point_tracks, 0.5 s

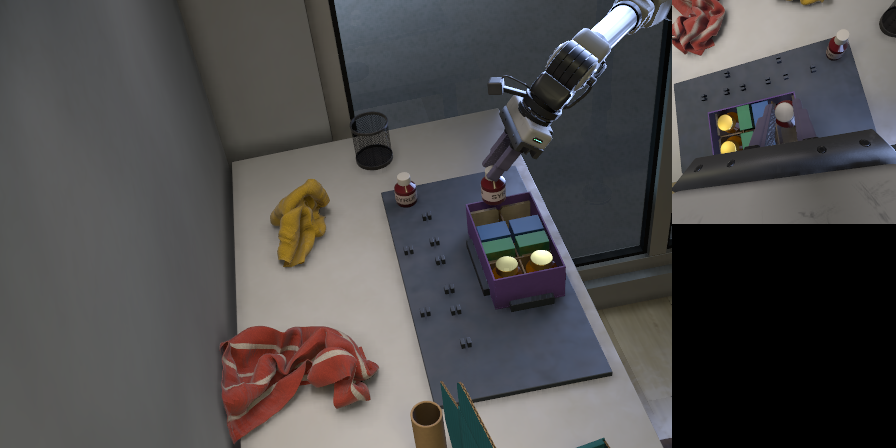R 275 -99 1454, -47 70 54, -9 -65 76, 25. Base. Camera 1094, -16 -74 -65
0: (532.5, 114.4, 1.389)
1: (494.6, 174.5, 1.437)
2: (488.8, 159.3, 1.471)
base: (0.000, 0.000, 0.000)

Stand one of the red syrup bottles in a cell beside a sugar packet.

0: (526.0, 122.2, 1.385)
1: (488.6, 182.2, 1.433)
2: (482.8, 168.0, 1.464)
